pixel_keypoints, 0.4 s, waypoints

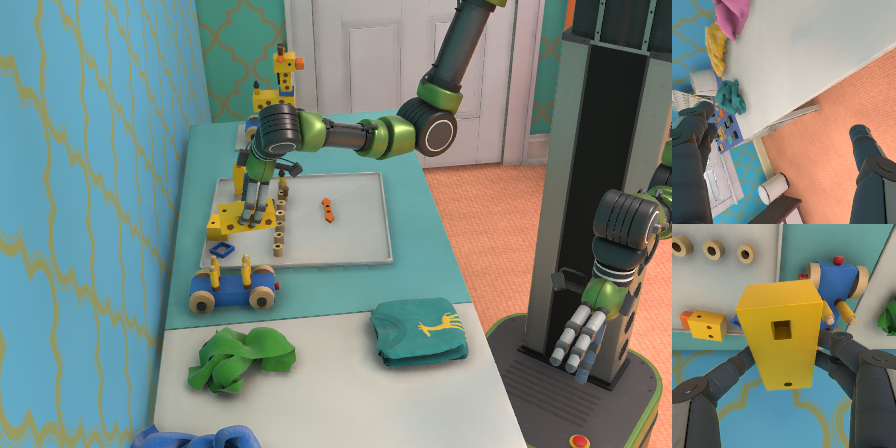R -182 -28 1602, -29 83 48, 20 55 -81, 48, tips 0 -32 145, 12 33 146, -12 33 147. L 359 215 1178, -43 90 -11, 43 31 85, 126, tips 0 75 145, 12 -74 147, -12 -74 147. Base. Camera 1029, -4 -83 -56

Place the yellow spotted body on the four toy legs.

R407442458393506459392529465t500525492i500478495m500478494 L767604500 B500500500
